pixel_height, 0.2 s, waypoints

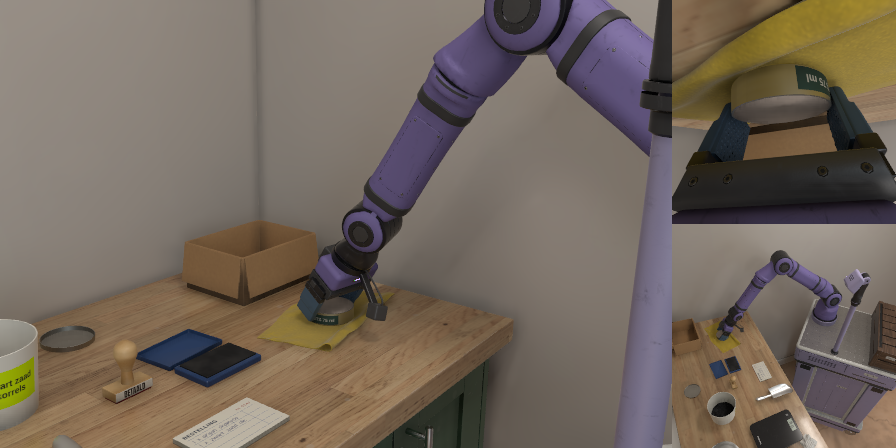R -11 473 1178, -37 84 38, -72 0 -69, 79. Camera 500, 0 27 96, 100 -1 0

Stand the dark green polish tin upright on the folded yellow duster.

R326301027500500500515
